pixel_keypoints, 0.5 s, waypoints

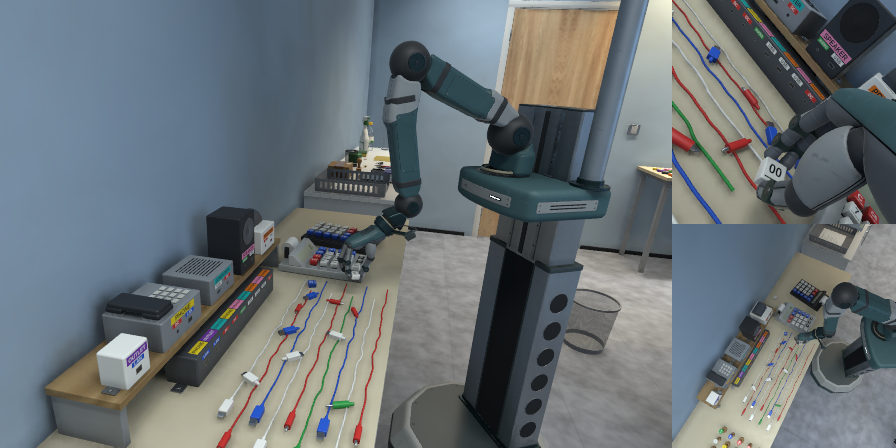R 50 132 1159, -19 95 26, -97 -13 -21, 19, tips 15 27 124, 25 59 126, 6 62 125. Base. Camera 1373, 5 -95 -32

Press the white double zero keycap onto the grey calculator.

R532488599525545597517542605t503511498i498492497m500497499 B500500500
